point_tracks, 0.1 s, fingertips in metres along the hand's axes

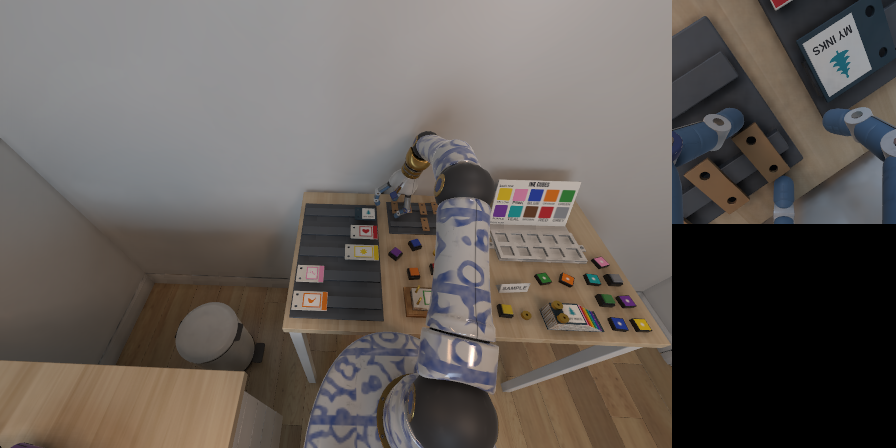R 185 -66 969, -25 60 76, -44 -77 46, 69, tips 0 -43 147, 36 21 146, -37 21 146. Base. Camera 743, 0 -62 -78
0: (404.7, 178.5, 0.878)
1: (396.2, 213.5, 0.949)
2: (382.4, 194.2, 0.990)
3 thumb: (0.000, -0.043, 0.147)
4 index: (0.036, 0.021, 0.146)
5 middle: (-0.037, 0.021, 0.146)
base: (0.000, 0.000, 0.000)

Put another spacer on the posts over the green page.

0: (404.7, 178.5, 0.878)
1: (395.9, 213.0, 0.950)
2: (382.8, 194.7, 0.989)
3 thumb: (0.000, -0.039, 0.146)
4 index: (0.034, 0.020, 0.146)
5 middle: (-0.033, 0.019, 0.146)
